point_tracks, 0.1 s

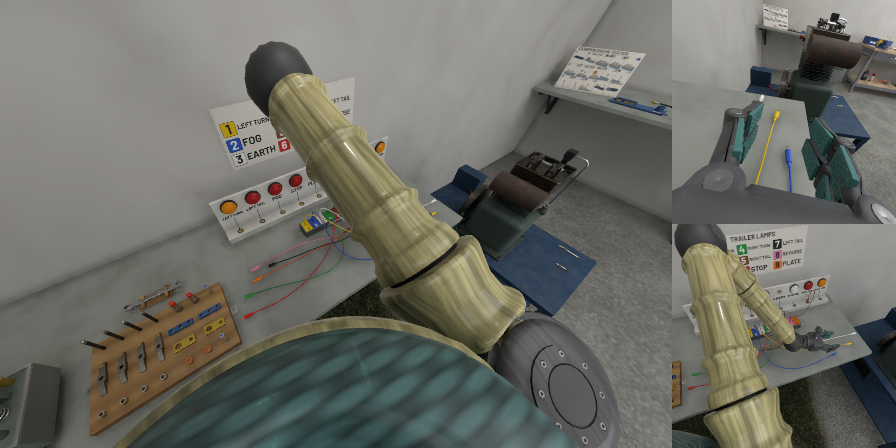R 325 -49 882, 78 -13 61, 50 72 -49, 62. Base. Head -26 49. Camera 746, 0 -66 -75
0: (399.2, 213.8, 0.808)
1: (410.6, 203.6, 0.902)
2: (424.8, 218.0, 0.862)
base: (0.000, 0.000, 0.000)
head: (-0.455, 0.855)

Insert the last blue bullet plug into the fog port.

0: (405.8, 225.4, 0.811)
1: (413.2, 212.6, 0.910)
2: (430.1, 224.8, 0.869)
head: (-0.452, 0.855)
